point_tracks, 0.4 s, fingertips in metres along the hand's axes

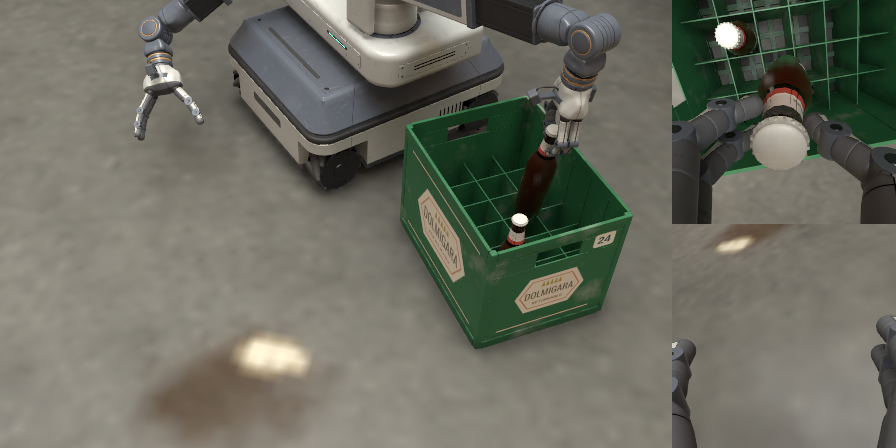R -393 -231 2003, 18 95 -26, -97 22 10, 126, tips 0 -75 146, 12 74 147, -12 74 147. L 409 -158 1608, -9 63 77, -14 -77 62, 26, tips 0 22 145, 12 -23 146, -12 -19 146. Camera 1436, -1 -70 -72
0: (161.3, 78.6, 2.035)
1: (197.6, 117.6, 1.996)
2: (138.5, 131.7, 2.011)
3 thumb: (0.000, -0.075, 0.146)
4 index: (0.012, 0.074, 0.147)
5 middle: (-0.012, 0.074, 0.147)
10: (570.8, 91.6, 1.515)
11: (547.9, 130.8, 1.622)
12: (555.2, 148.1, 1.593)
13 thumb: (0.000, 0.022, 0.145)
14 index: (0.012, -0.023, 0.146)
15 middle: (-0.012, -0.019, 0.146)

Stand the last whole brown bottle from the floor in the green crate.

0: (161.3, 78.7, 2.035)
1: (197.6, 117.7, 1.996)
2: (138.5, 131.8, 2.011)
10: (573.2, 102.1, 1.533)
11: (548.0, 142.2, 1.634)
12: (552.9, 154.1, 1.615)
13 thumb: (0.000, 0.002, 0.137)
14 index: (0.012, -0.005, 0.139)
15 middle: (-0.012, -0.007, 0.142)
